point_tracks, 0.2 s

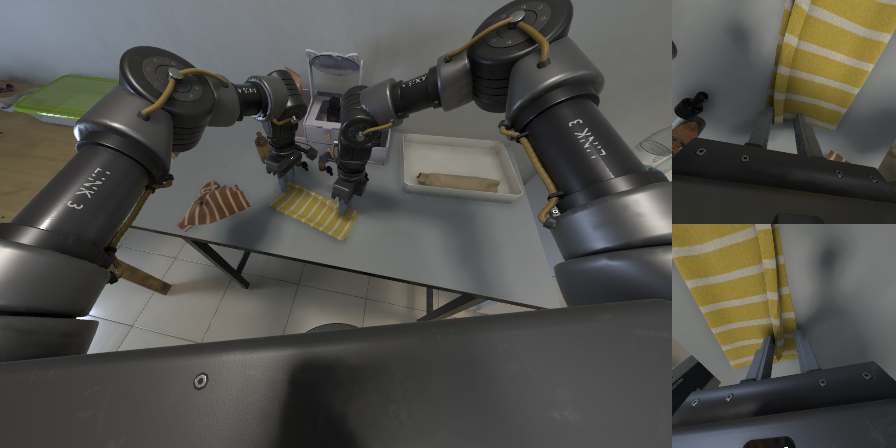R 28 -49 667, -6 63 77, 46 -67 58, 30. L -154 -125 714, -7 63 77, -46 67 -58, 30. Base. Head -5 58. Camera 560, 0 -53 -85
0: (349.0, 174.4, 0.574)
1: (340.8, 211.9, 0.653)
2: (348.0, 201.4, 0.682)
10: (282.4, 150.8, 0.621)
11: (282.1, 188.4, 0.700)
12: (291.3, 179.5, 0.729)
base: (0.000, 0.000, 0.000)
head: (-0.089, 1.011)

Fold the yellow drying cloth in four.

0: (349.4, 174.6, 0.574)
1: (341.3, 211.9, 0.653)
2: (348.5, 201.3, 0.682)
10: (282.5, 150.5, 0.622)
11: (282.4, 188.1, 0.701)
12: (291.5, 179.1, 0.730)
head: (-0.090, 1.010)
